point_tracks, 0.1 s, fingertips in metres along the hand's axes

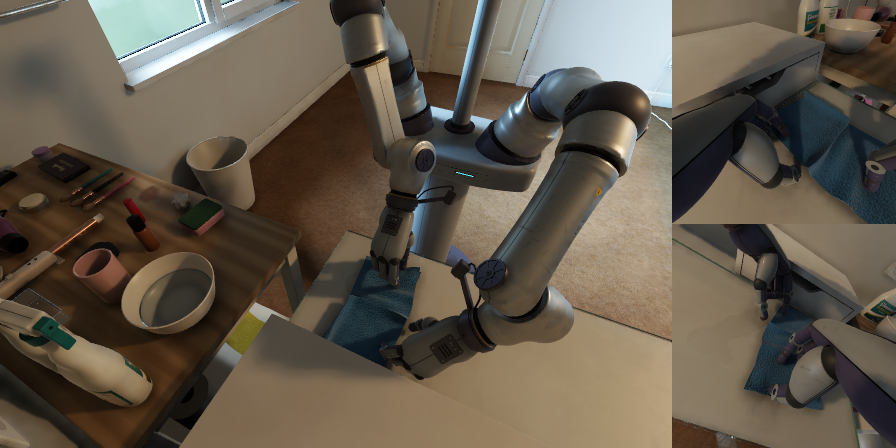R 134 108 719, 16 72 68, -53 64 -55, 14, tips 16 26 137, 25 76 138, 6 36 98, -11 31 88. L 123 216 620, -19 23 95, 79 -54 29, 25, tips 17 -18 137, 25 -83 138, 6 -36 99, -11 -31 88. Camera 1358, -5 -69 -73
0: (394.5, 234.5, 0.638)
1: (399.8, 267.1, 0.728)
2: (393.1, 278.3, 0.710)
3 thumb: (0.016, 0.026, 0.137)
4 index: (0.025, 0.076, 0.138)
5 middle: (0.006, 0.036, 0.098)
6 ring: (-0.011, 0.031, 0.088)
10: (429.8, 345.6, 0.506)
11: (409.0, 330.3, 0.627)
12: (391.5, 345.7, 0.614)
13 thumb: (0.017, -0.018, 0.137)
14 index: (0.025, -0.083, 0.138)
15 middle: (0.006, -0.036, 0.099)
16 ring: (-0.011, -0.031, 0.088)

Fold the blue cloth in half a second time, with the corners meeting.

0: (394.6, 234.6, 0.641)
1: (399.5, 267.7, 0.731)
2: (392.9, 278.7, 0.712)
3 thumb: (0.016, 0.027, 0.137)
4 index: (0.025, 0.076, 0.139)
5 middle: (0.005, 0.037, 0.098)
10: (430.9, 344.5, 0.503)
11: (410.5, 328.9, 0.624)
12: (392.3, 345.0, 0.611)
14 index: (0.025, -0.086, 0.138)
15 middle: (0.005, -0.037, 0.098)
